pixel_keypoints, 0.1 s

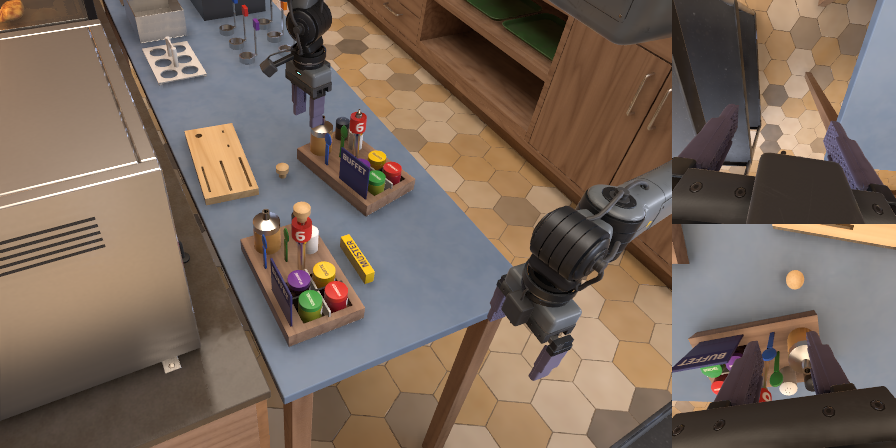R -61 -236 1187, -5 70 71, -63 -57 52, 47. L 264 168 798, -5 70 71, -38 -67 64, 94. Base. Camera 851, 5 -70 -71

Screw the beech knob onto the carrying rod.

R450291523462371524440353518 L706596500658627500704722500 B500500500
